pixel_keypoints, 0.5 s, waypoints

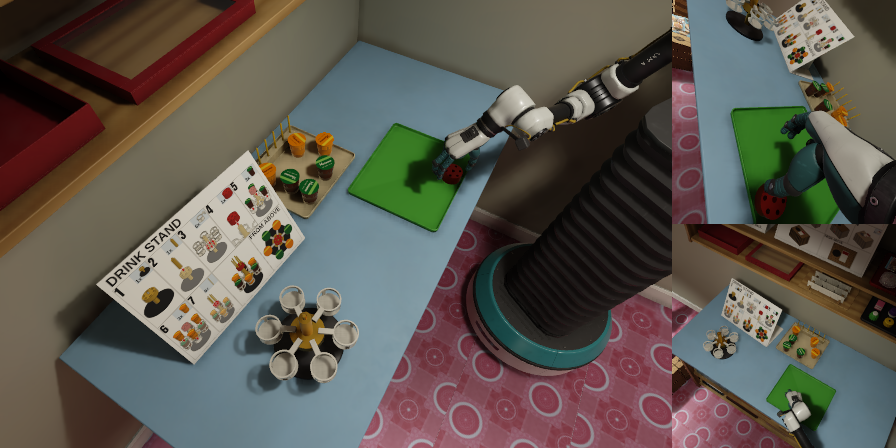R 327 -149 1077, -2 54 84, -97 21 -15, 76, tips 15 1 124, 24 92 125, 6 92 125, -10 41 66, -22 40 59. Base. Camera 1745, 0 -54 -84

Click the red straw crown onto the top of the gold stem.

R630362573635404563601409570t500500500i500500500m500500500r500500499l500500499 B500500500
